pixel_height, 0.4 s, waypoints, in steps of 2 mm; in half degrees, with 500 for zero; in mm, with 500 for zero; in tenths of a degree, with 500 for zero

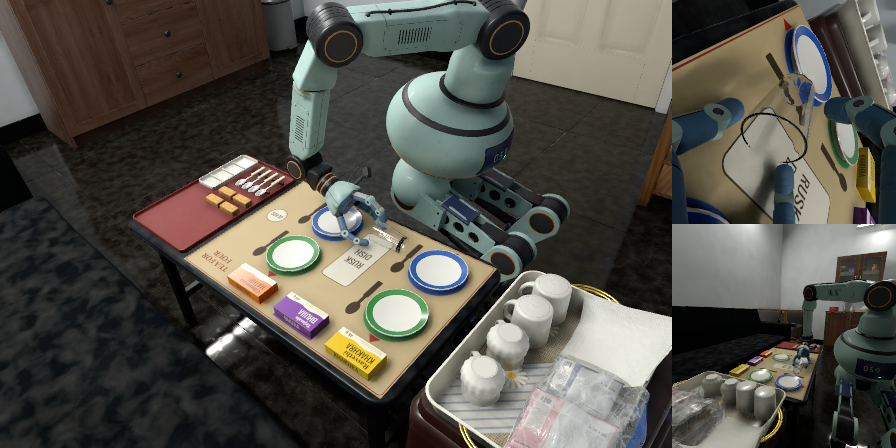R 36 767 955, 68 41 -60, -42 -46 -78, 70, tips 0 -43 146, 37 21 147, -37 22 147. Base. Camera 1240, -5 62 79, 100 8 0

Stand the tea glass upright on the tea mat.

R380231233500500500501t500500500i501501500m500500500 B500500500
